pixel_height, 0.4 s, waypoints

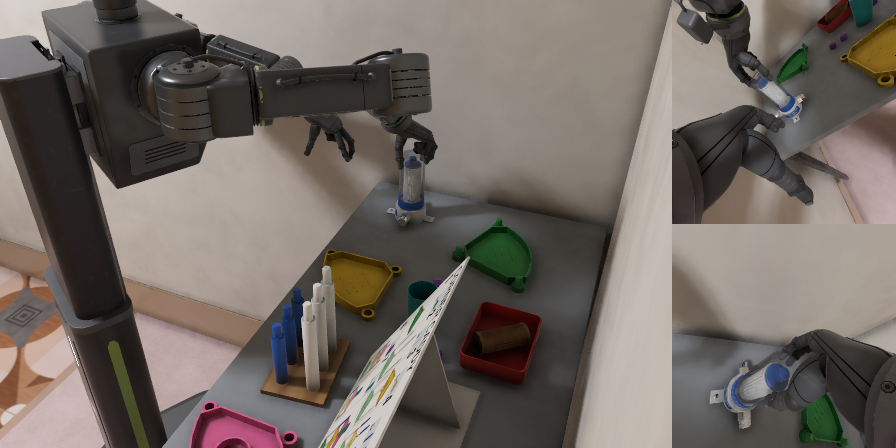R 149 665 1239, -1 100 1, 89 1 45, 48, tips 11 9 105, 20 70 105, 5 69 105, -8 34 48, -18 34 43. L -39 678 1307, 0 100 0, -96 0 27, 81, tips 13 11 103, 20 -88 105, 5 -90 105, -9 -34 55, -19 -34 49. Base. Camera 810, -2 55 83, 100 3 0

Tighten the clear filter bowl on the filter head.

R411160145499590500483t508549480i497471493m500473491r500501499l500500500 L327153132500500500500t500500500i500498500m500500500r500500499l501500499 B500500500
